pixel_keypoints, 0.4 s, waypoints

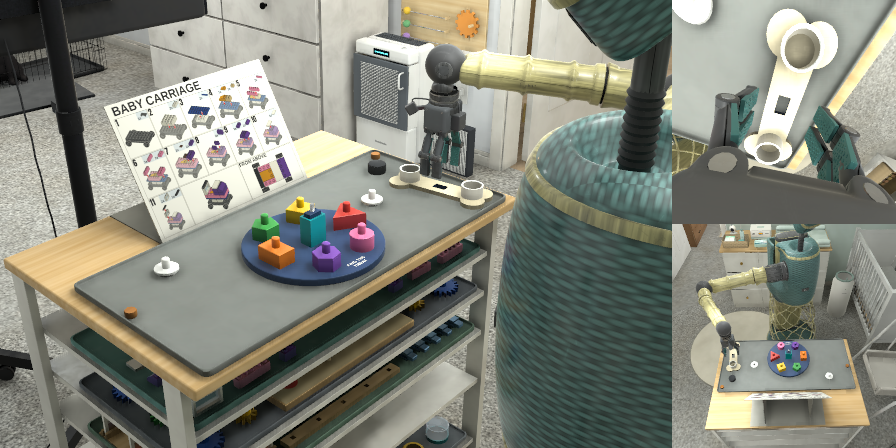R 234 -134 1941, 1 88 47, 58 -39 72, 72. Base. Camera 871, -2 -88 -47

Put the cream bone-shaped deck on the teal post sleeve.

R605365509592449509612427509 B500500500
